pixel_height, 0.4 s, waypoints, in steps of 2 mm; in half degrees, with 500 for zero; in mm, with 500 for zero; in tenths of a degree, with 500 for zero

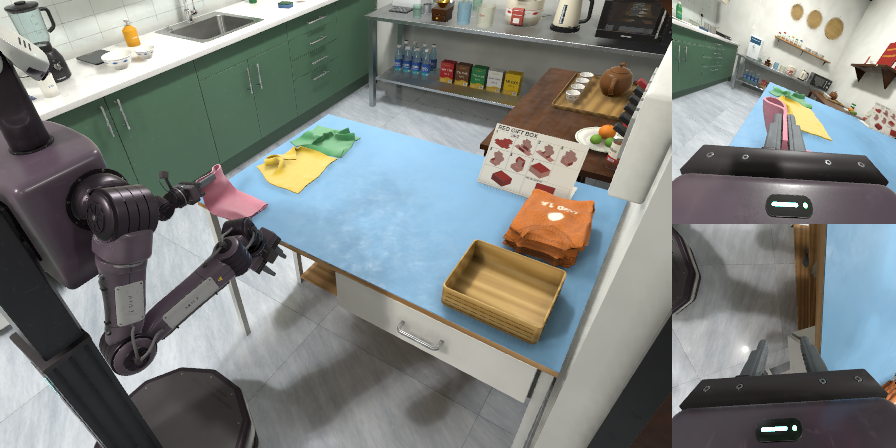R -223 881 914, 27 89 37, 53 -46 71, 46. L -487 836 1310, 60 0 80, 77 -30 -57, 7. Base. Camera 1739, -4 63 77, 100 6 0

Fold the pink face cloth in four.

L214176457519500525499 B500500500
